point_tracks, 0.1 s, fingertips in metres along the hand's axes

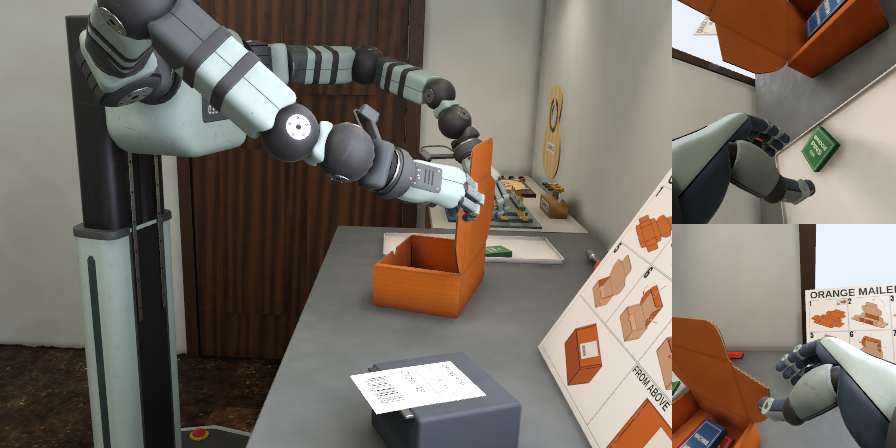R 158 -32 895, 31 36 88, 94 2 -34, 36, tips 12 15 104, 17 64 105, 3 64 105, -11 64 102. L 308 -27 1330, 21 93 31, -31 -24 92, 52, tips 13 -7 104, 18 -72 105, 4 -72 105, -10 -72 102. Base. Camera 390, 1 -97 -25
0: (433.6, 161.9, 0.790)
1: (428.8, 200.2, 0.905)
2: (468.9, 200.4, 0.886)
3 thumb: (0.012, 0.015, 0.104)
4 index: (0.017, 0.064, 0.105)
5 middle: (0.003, 0.064, 0.105)
6 ring: (-0.011, 0.064, 0.102)
10: (475.7, 154.5, 1.293)
11: (475.3, 206.5, 1.363)
12: (493.4, 214.1, 1.297)
13 thumb: (0.013, -0.007, 0.104)
14 index: (0.018, -0.072, 0.105)
15 middle: (0.004, -0.072, 0.105)
16 ring: (-0.010, -0.072, 0.102)
base: (0.000, 0.000, 0.000)

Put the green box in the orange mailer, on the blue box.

0: (433.2, 161.7, 0.790)
1: (428.5, 200.0, 0.905)
2: (468.5, 200.1, 0.886)
5 middle: (0.003, 0.063, 0.105)
10: (489.8, 168.8, 1.286)
11: (482.5, 221.4, 1.355)
12: (501.7, 230.5, 1.286)
13 thumb: (0.013, -0.005, 0.104)
14 index: (0.018, -0.074, 0.105)
15 middle: (0.004, -0.073, 0.105)
16 ring: (-0.010, -0.074, 0.102)
